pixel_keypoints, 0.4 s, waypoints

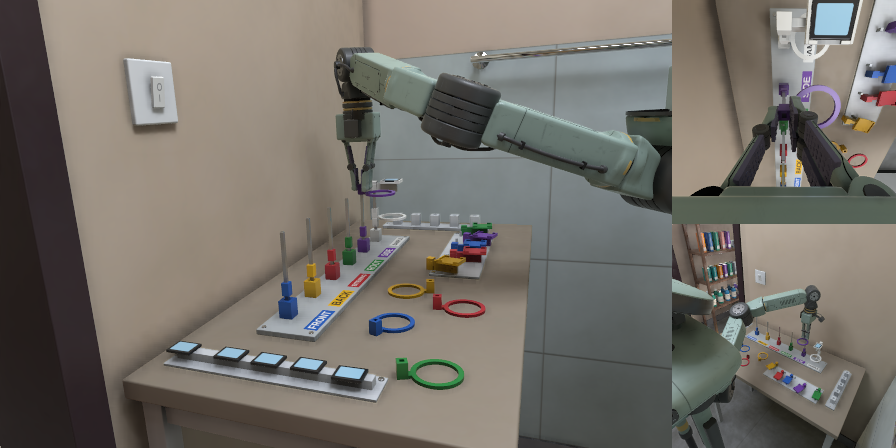R 54 -91 1084, 6 97 23, 93 3 -37, 13. Base. Camera 324, -5 -97 -22

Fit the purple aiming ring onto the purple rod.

R522390511521471508529472513
